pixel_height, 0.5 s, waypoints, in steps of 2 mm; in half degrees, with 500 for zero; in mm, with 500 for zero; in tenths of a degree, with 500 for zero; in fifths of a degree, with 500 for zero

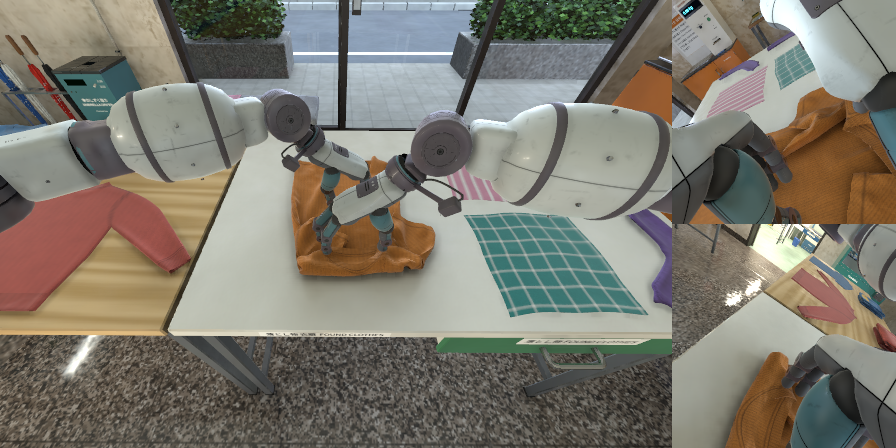R 39 427 328, 0 100 0, -100 0 1, 95, tips 21 0 153, 30 115 155, 6 116 155. L 25 439 464, 1 100 0, -98 1 -18, 31, tips 21 -32 153, 30 -83 154, 6 -83 154. Base. Head 0 48. Camera 1275, 0 74 67, 100 0 0

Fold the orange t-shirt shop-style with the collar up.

R352245419501500500501t500501500i500500500m500500500 L346204414500501500501t500500499i500500500m500500500 B500500500
